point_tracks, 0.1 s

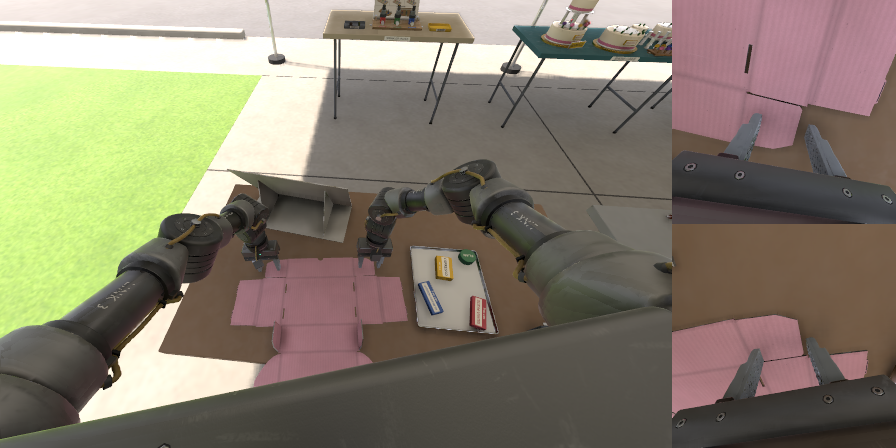R 120 144 885, -7 70 71, 100 3 7, 56. L -240 155 881, 8 70 71, -100 7 4, 56. Base. Head -10 54. Camera 1615, 0 -59 -81
0: (374.7, 241.7, 0.800)
1: (358.0, 262.9, 0.883)
2: (378.7, 263.2, 0.888)
10: (258.0, 245.0, 0.795)
11: (257.7, 266.8, 0.883)
12: (278.6, 265.5, 0.879)
base: (0.000, 0.000, 0.000)
head: (-0.175, 0.944)

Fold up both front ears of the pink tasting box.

0: (374.1, 243.6, 0.812)
1: (357.7, 264.2, 0.895)
2: (378.1, 264.6, 0.901)
10: (259.3, 246.5, 0.807)
11: (258.8, 267.8, 0.894)
12: (279.4, 266.5, 0.891)
head: (-0.173, 0.943)
